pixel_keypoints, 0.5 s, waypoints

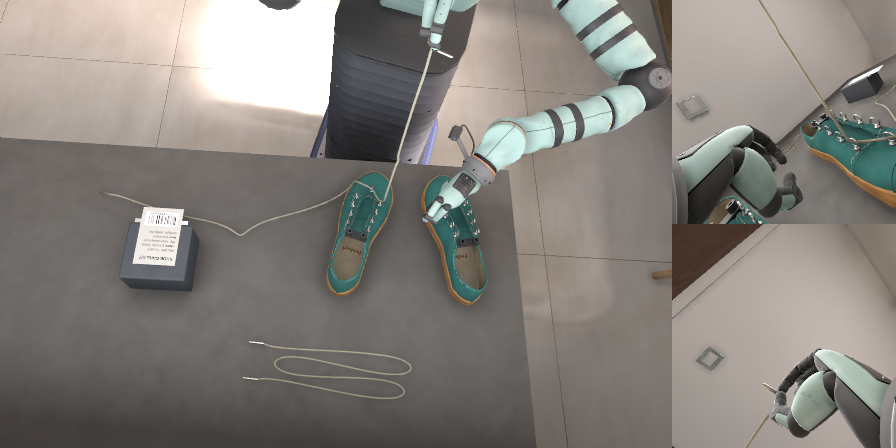R 117 -207 637, -8 93 36, -20 34 -92, 0, tips 14 32 91, 16 44 92, 6 37 55. L 173 -15 1020, -51 55 66, 41 -52 75, 6, tips 15 -26 91, 15 -53 92, 6 -37 62. Base. Camera 1014, 6 -39 -92

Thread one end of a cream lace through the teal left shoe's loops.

R593106503581235518581238520t501504497i500496498m500500501 L630430501590480503585492498t500500500i500500500m500500500 B500500500
